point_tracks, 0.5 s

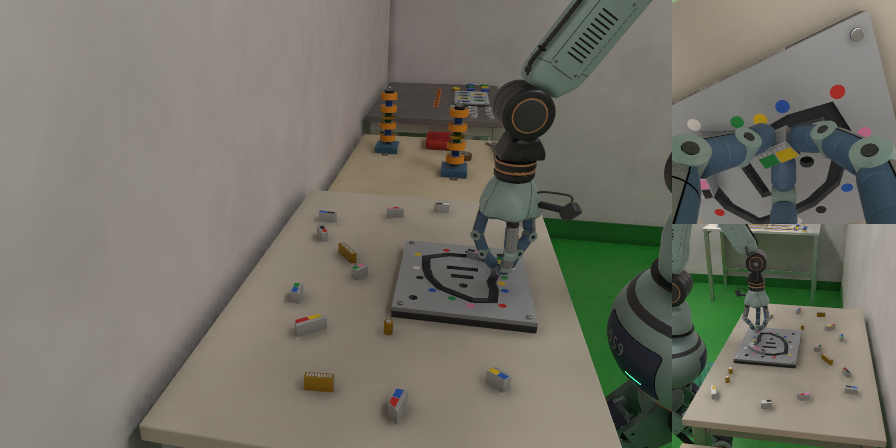R 269 63 889, 2 90 44, -92 18 -34, 13, tips 0 -15 146, 11 6 145, -13 7 146. Base. Camera 484, 0 -92 -40
0: (510.2, 193.5, 0.837)
1: (509.3, 259.7, 0.894)
2: (492.8, 263.9, 0.883)
3: (0.000, -0.015, 0.146)
4: (0.011, 0.006, 0.145)
5: (-0.013, 0.007, 0.146)
base: (0.000, 0.000, 0.000)

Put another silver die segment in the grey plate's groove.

0: (501.5, 192.3, 0.870)
1: (500.4, 257.5, 0.923)
2: (488.5, 258.2, 0.922)
3: (0.000, -0.005, 0.142)
4: (0.003, 0.001, 0.141)
5: (-0.002, 0.000, 0.139)
